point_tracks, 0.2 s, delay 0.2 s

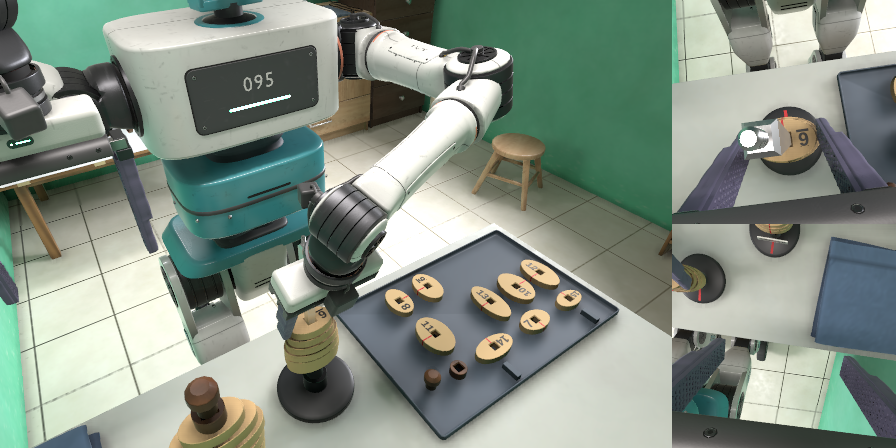R -271 41 478, 2 80 60, -84 34 -42, 128. L -39 136 651, -20 53 83, 84 -34 42, 70. Base. Camera 672, -2 -80 -60
0: (33.2, 163.0, 0.405)
1: (151.5, 236.8, 0.509)
2: (1.7, 289.6, 0.447)
10: (322.6, 281.5, 0.552)
11: (334.2, 303.1, 0.670)
12: (280.7, 329.6, 0.632)
base: (0.000, 0.000, 0.000)

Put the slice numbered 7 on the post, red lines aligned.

0: (33.1, 163.5, 0.406)
1: (151.4, 237.2, 0.509)
2: (1.6, 290.0, 0.447)
10: (323.4, 278.0, 0.546)
11: (338.3, 298.8, 0.666)
12: (277.5, 328.8, 0.624)
